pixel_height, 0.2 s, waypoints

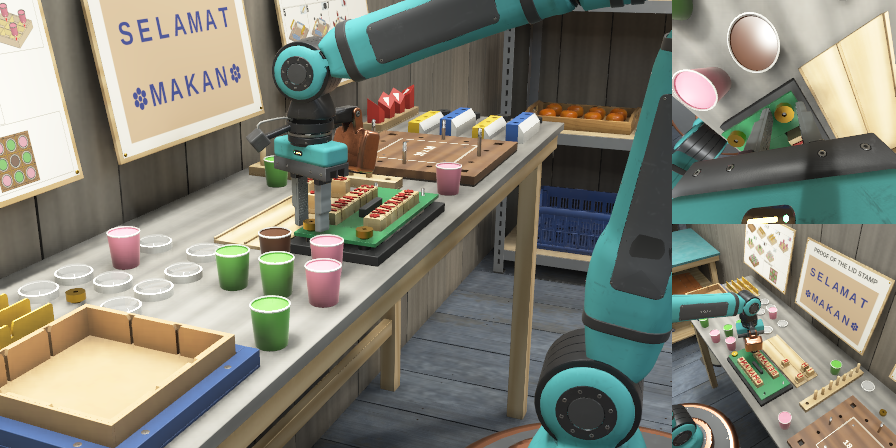R -41 406 1255, 0 100 0, -70 0 71, 33. Camera 455, 0 31 95, 100 1 0

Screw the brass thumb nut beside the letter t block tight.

R310219049500433500500
